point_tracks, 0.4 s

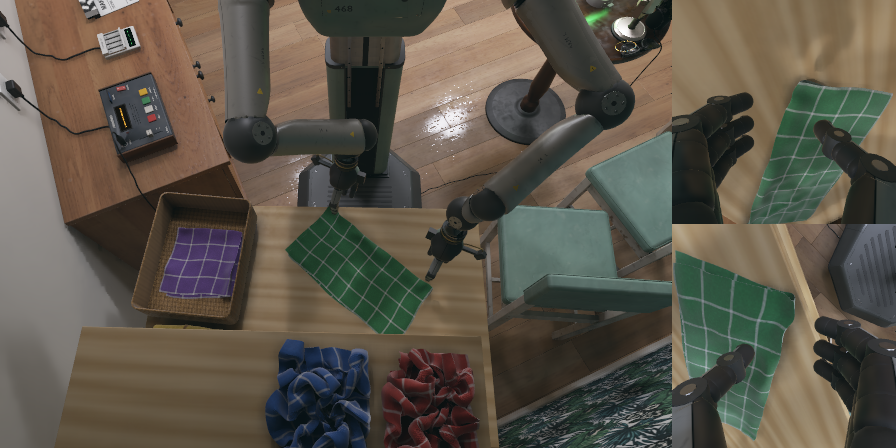R 11 -68 1311, -9 59 80, 37 -73 58, 55, tips 0 -38 145, 23 36 147, 0 36 146, -23 36 146. L 260 109 1229, -11 57 81, -45 70 -55, 56, tips 0 38 145, 23 -36 147, 0 -36 146, -23 -37 146. Base. Camera 2008, -3 -38 -93
0: (343.5, 169.8, 1.214)
1: (334.0, 208.3, 1.289)
2: (343.7, 189.7, 1.332)
3: (0.000, -0.038, 0.145)
4: (0.023, 0.036, 0.147)
5: (0.000, 0.036, 0.146)
6: (-0.023, 0.036, 0.146)
10: (447.3, 239.9, 1.131)
11: (428.5, 275.4, 1.208)
12: (438.2, 253.8, 1.250)
13: (0.000, 0.038, 0.145)
14: (0.023, -0.036, 0.147)
15: (0.000, -0.036, 0.146)
16: (-0.023, -0.037, 0.146)
base: (0.000, 0.000, 0.000)

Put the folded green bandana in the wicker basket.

0: (334.8, 194.9, 1.174)
1: (331.3, 231.7, 1.257)
2: (336.2, 208.7, 1.296)
4: (0.023, 0.037, 0.147)
10: (436.0, 227.4, 1.133)
11: (424.3, 262.6, 1.217)
12: (428.1, 237.9, 1.255)
13: (0.000, 0.037, 0.145)
16: (-0.023, -0.036, 0.146)
